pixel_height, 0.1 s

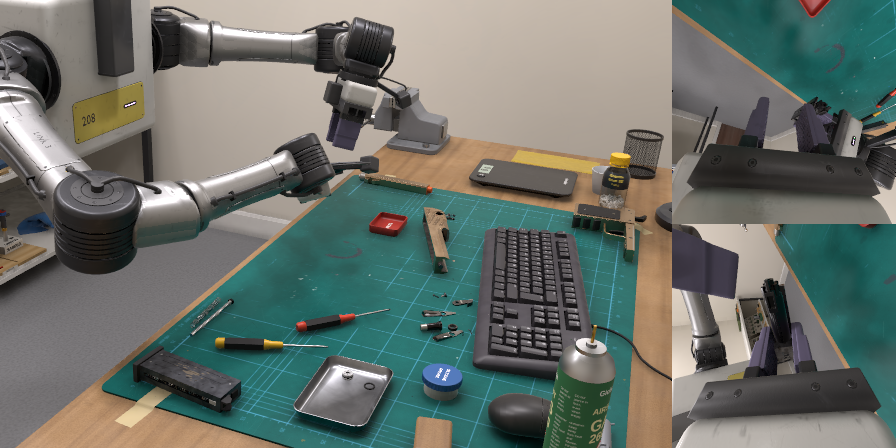R -23 432 1250, 4 41 91, 30 87 -40, 21. L 28 387 1321, -23 96 -14, 24 -8 -97, 36. Base. Camera 554, 2 38 92, 100 -5 0

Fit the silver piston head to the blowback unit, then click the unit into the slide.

R316179102461470483488 L346139150497473512500
